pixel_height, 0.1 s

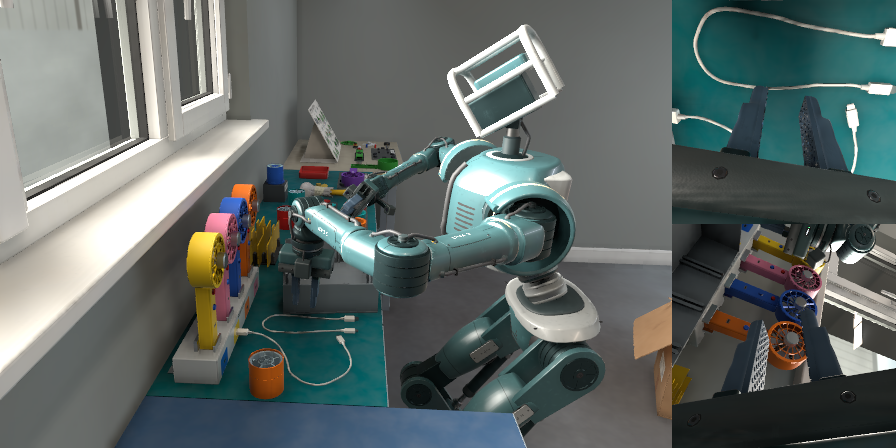R 30 449 1349, -46 7 -88, 49 -81 -32, 28. L -58 554 1046, -5 100 7, 98 6 -17, 28. Base. Camera 631, 1 34 94, 100 -2 0

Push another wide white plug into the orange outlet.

R339209177486524472500 L310298075500527497500 B500500500
